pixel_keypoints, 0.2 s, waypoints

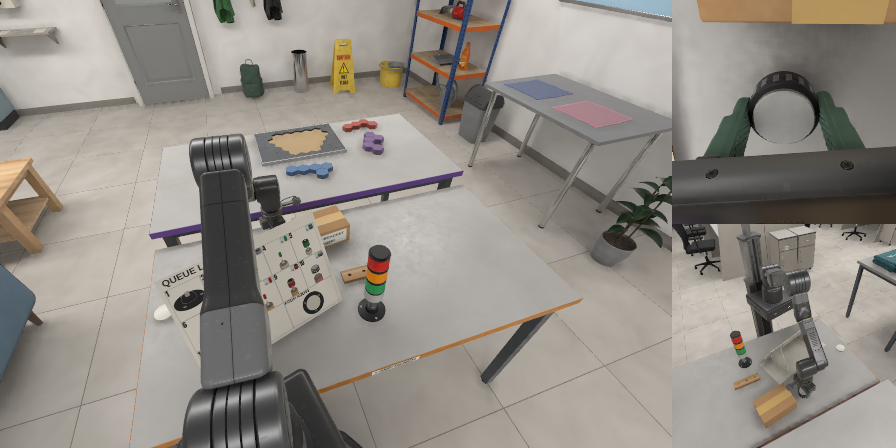R -210 54 1108, 0 73 68, 51 59 -63, 54. Base. Head -31 43. Camera 835, 0 -73 -68

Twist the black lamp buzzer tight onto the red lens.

R435467466435499464444515472 B500500500
